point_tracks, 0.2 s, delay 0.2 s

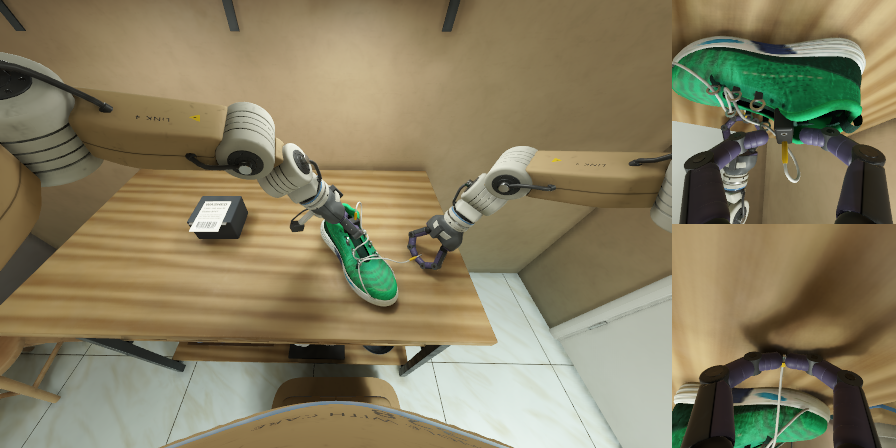R 214 95 611, -40 66 63, 39 75 -54, 1, tips 0 -10 130, 0 8 131. L 37 -2 537, 50 34 80, -49 -65 58, 32, tips 0 24 130, 0 -24 131. Base. Head 0 48. Camera 521, 0 -67 -75
0: (444.6, 229.7, 0.535)
1: (411.1, 254.8, 0.617)
2: (415.7, 261.3, 0.605)
3: (0.000, -0.010, 0.130)
4: (0.000, 0.008, 0.131)
10: (323.6, 201.2, 0.442)
11: (345.0, 215.2, 0.552)
12: (356.5, 229.2, 0.522)
13: (0.000, 0.024, 0.130)
14: (0.000, -0.024, 0.131)
base: (0.000, 0.000, 0.000)
head: (-0.002, 0.837)

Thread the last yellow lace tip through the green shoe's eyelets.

0: (444.5, 229.7, 0.535)
1: (411.2, 255.0, 0.616)
2: (415.4, 261.1, 0.605)
3: (0.000, -0.004, 0.127)
4: (0.000, -0.001, 0.126)
10: (325.3, 202.9, 0.447)
11: (346.2, 216.3, 0.558)
12: (357.7, 230.3, 0.528)
13: (0.000, 0.025, 0.131)
14: (0.000, -0.024, 0.130)
head: (-0.002, 0.835)
